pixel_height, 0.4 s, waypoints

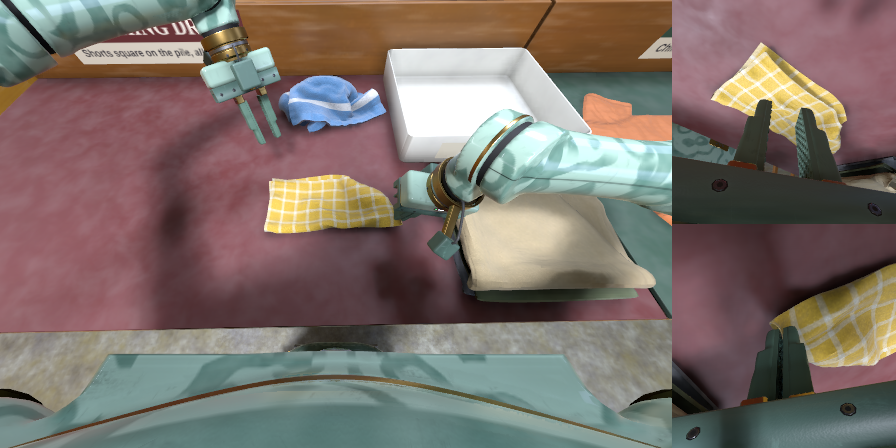R 125 366 215, -23 94 24, -97 -24 1, 2. L -131 299 354, 27 88 -38, 82 0 58, 22. Base. Head 0 62. Camera 404, 0 88 47, 100 0 0

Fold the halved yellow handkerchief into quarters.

R401209048501501498501 L267133105
